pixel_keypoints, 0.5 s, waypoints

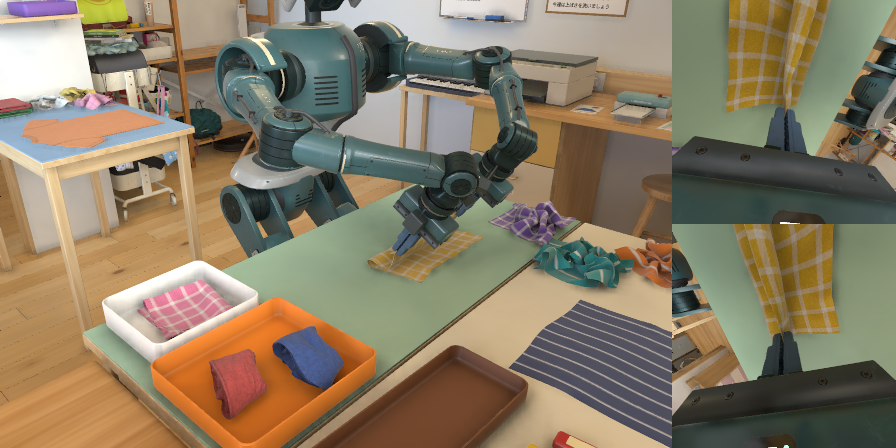R 127 45 1103, -39 62 68, 64 71 -28, 3. L 274 -33 1258, -40 62 67, -64 -71 28, 3. Base. Camera 565, -1 -91 -42

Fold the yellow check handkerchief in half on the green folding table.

R603494498564540499574556499 L660438498622482500631496499 B500500500
